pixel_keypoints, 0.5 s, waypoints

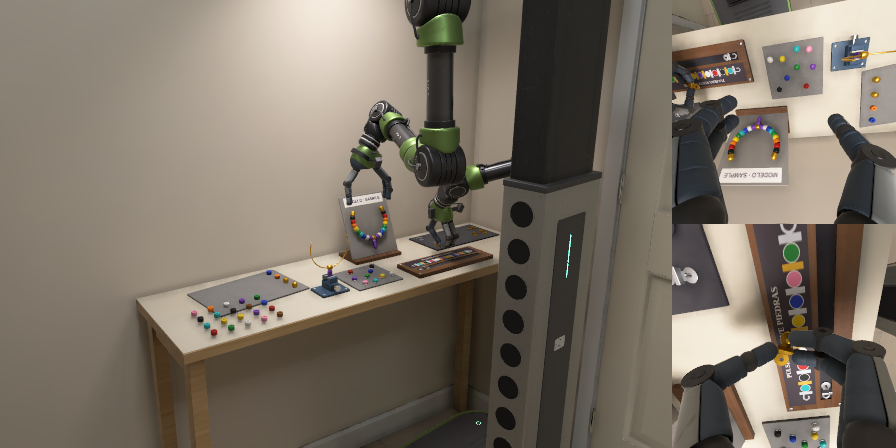R 339 70 1976, 7 95 31, 50 24 -83, 12, tips 0 -15 129, 12 13 130, -12 15 131. L 94 -79 1797, 8 95 29, -94 17 -31, 100, tips 0 59 146, 12 -58 147, -12 -58 147. Base. Camera 1487, -1 -96 -29

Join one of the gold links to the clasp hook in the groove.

R596497458594551456600553463t500502499i500500500m500497499 L528398500511463499550453501t500500500i500500500m500500500
